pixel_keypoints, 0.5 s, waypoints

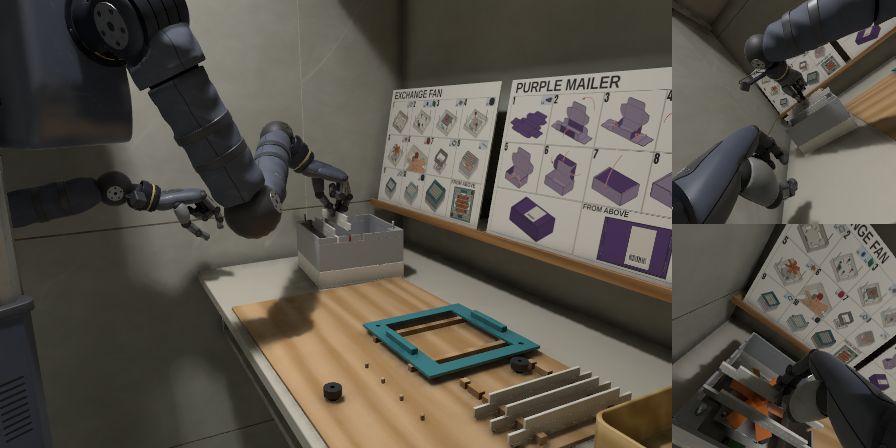R -2 -31 1223, 17 95 27, 93 -24 26, 0, tips 15 41 123, 24 53 126, 6 53 125, -10 43 56, -22 42 51. L -280 12 1175, 48 76 44, -72 63 -29, 12, tips 15 -28 124, 15 -66 125, 6 -44 74, -10 -40 66, -21 -40 59. Base. Camera 1189, -3 -98 -22

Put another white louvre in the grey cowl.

R486410500492487501503482502t508544469i492472484m497475483r500500500l500500500 L343444500371511501380501499t500499500i500500500m500500500r500500500l500500500 B500500500
